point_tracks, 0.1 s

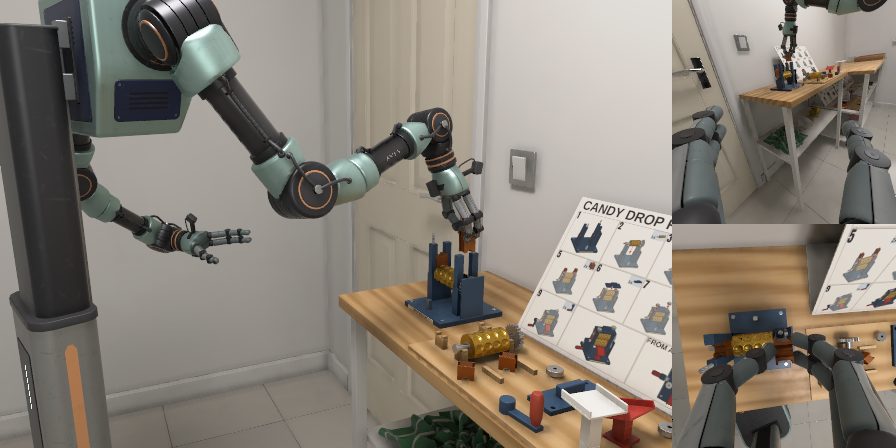R 272 17 1191, 37 90 24, 34 11 -93, 14, tips 0 -16 145, 12 15 146, -12 15 146. L -281 63 1520, 90 10 -41, -42 40 -82, 126, tips 0 75 145, 12 -74 147, -12 -74 147. Base. Camera 1339, -2 -97 -23
0: (446.7, 178.8, 1.162)
1: (461.0, 230.4, 1.207)
2: (470.0, 232.4, 1.175)
3: (0.000, -0.016, 0.145)
4: (0.012, 0.015, 0.146)
5: (-0.012, 0.015, 0.146)
10: (193.1, 241.5, 1.570)
11: (213.0, 259.1, 1.460)
12: (244.3, 235.2, 1.579)
13: (0.000, 0.075, 0.145)
14: (0.012, -0.074, 0.147)
15: (-0.012, -0.074, 0.147)
base: (0.000, 0.000, 0.000)

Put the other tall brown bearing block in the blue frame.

0: (446.1, 182.5, 1.165)
1: (462.3, 234.3, 1.203)
2: (467.6, 235.6, 1.184)
3: (0.000, 0.001, 0.138)
4: (0.012, 0.002, 0.141)
5: (-0.012, 0.003, 0.141)
10: (193.0, 241.5, 1.570)
11: (212.9, 259.1, 1.460)
12: (244.2, 235.2, 1.579)
